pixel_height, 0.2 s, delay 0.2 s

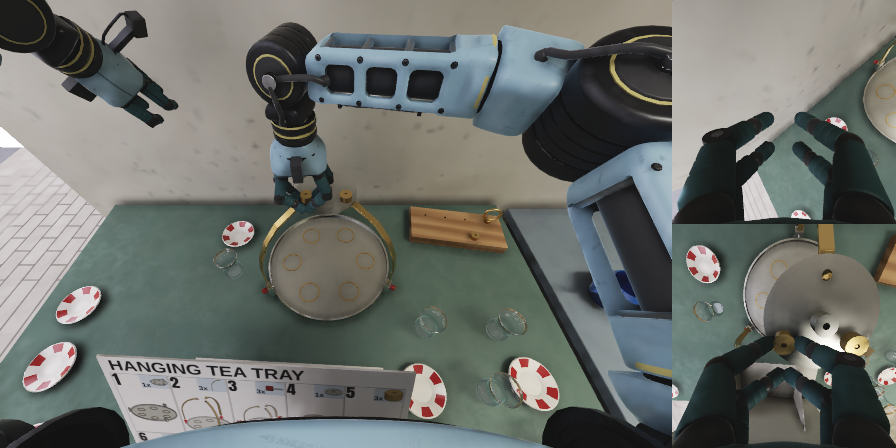R -55 333 312, 1 100 0, 100 -1 5, 17, tips 19 -17 130, 19 17 131, -19 6 127, -19 -5 127. L -326 224 450, 0 77 64, 71 45 -54, 21, tips 19 18 131, 19 -18 131, -19 -18 131, -19 18 131. Base. Head 0 52. Camera 633, 0 79 61, 100 0 0

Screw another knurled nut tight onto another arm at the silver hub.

R299198300501572500484t500517493i500474487m500486493r500514493 L155102409500500500501t500500500i500499500m500499500r500500500 B500500500
